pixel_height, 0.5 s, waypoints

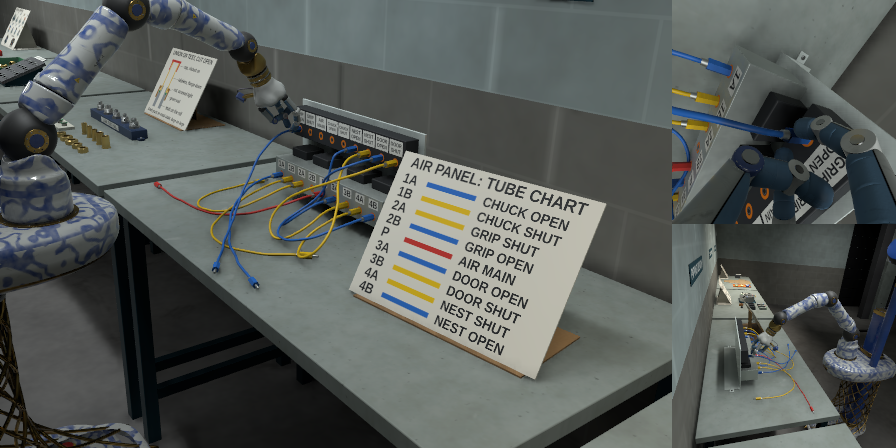R -122 409 1804, 42 86 30, 69 -51 50, 29, tips 0 28 103, 17 9 147, -17 10 146. Base. Camera 609, 1 36 93, 100 -2 0

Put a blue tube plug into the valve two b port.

R269120233491521518499i500500500m500500500 B500500500
